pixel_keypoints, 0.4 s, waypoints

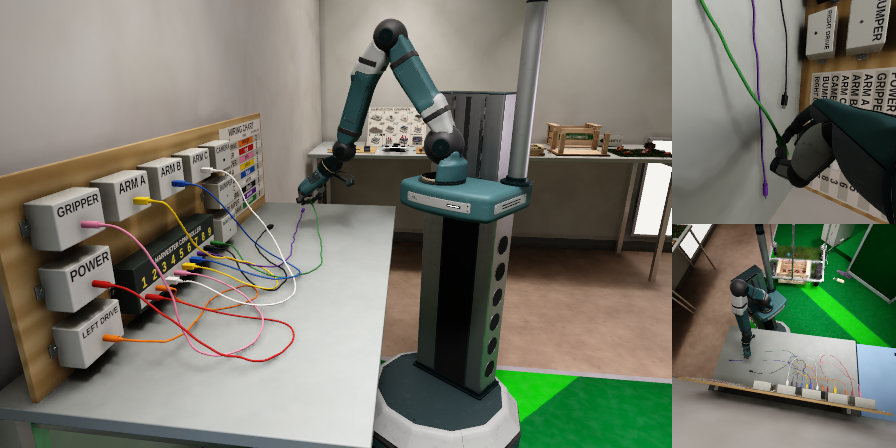R -92 -73 1578, -10 57 81, -92 27 -30, 2, tips 17 34 107, 18 56 108, 7 45 65. Base. Camera 491, -1 -95 -31

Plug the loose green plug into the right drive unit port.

R473431458470464461468465462t500505497i501494497m500501498 B500500500
